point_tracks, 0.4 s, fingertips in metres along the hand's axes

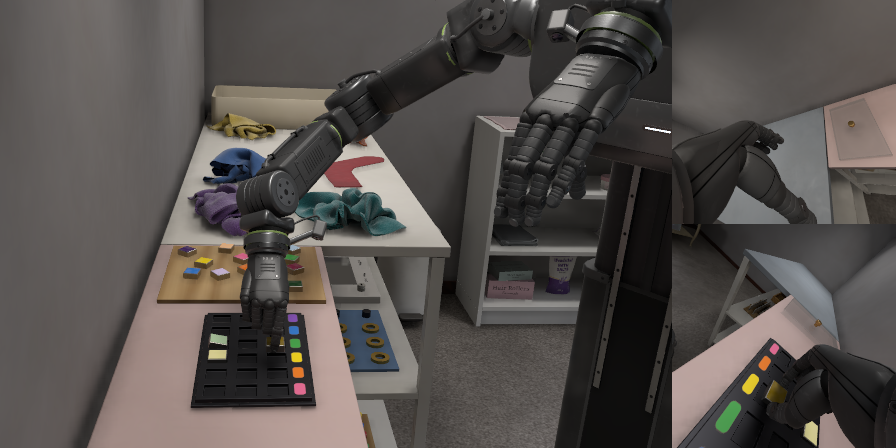R -86 160 998, -5 94 33, 9 33 -94, 12, tips 12 22 105, 13 56 105, 6 37 52, -8 35 47, -18 35 43. L 170 -22 583, -5 95 32, 75 -18 64, 81, tips 13 10 103, 18 -89 104, 3 -90 105, -11 -90 102, -24 -88 86. Base. Camera 519, 5 -95 -32
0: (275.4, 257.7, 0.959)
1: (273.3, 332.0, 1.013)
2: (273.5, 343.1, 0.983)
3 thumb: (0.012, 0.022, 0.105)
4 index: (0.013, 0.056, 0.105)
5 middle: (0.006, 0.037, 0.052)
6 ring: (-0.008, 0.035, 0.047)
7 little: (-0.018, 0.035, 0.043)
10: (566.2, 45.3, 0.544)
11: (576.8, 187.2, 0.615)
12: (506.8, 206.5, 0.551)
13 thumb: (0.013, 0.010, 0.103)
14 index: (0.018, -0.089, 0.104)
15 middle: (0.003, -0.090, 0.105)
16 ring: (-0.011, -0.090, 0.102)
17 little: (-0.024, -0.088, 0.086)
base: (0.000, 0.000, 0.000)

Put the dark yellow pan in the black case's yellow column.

0: (276.7, 267.4, 0.961)
1: (274.7, 343.3, 1.009)
2: (275.0, 350.3, 0.991)
3 thumb: (0.013, 0.031, 0.102)
4 index: (0.014, 0.046, 0.103)
5 middle: (0.006, 0.038, 0.052)
6 ring: (-0.008, 0.034, 0.047)
10: (565.8, 45.1, 0.544)
11: (576.5, 187.0, 0.615)
12: (506.5, 206.3, 0.551)
